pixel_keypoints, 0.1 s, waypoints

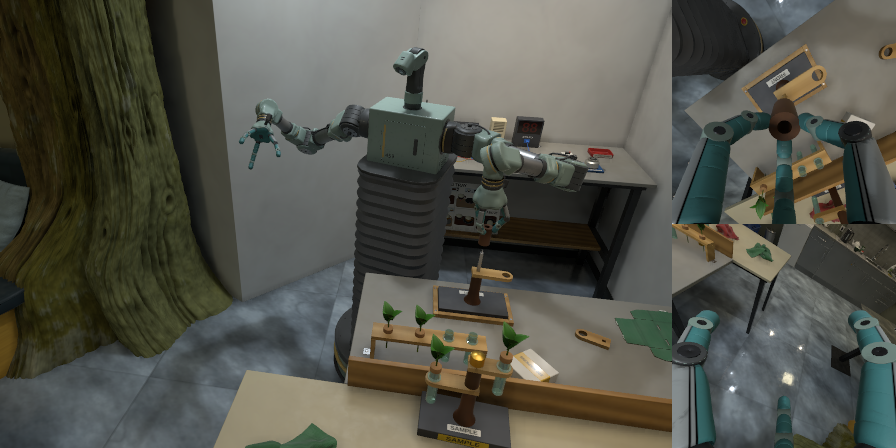R -297 -264 1840, -8 83 -55, -99 -2 12, 142, tips 0 -82 147, 71 41 147, -71 41 147. L 454 12 1482, 6 82 57, 98 7 -20, 26, tips 0 25 146, 21 -11 146, -13 -7 146. Base. Camera 1058, 2 -86 -50

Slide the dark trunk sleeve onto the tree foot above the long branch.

R426360500442394500400394500 L652459501652509503642509500t501487495i488510494m506505497 B500500500
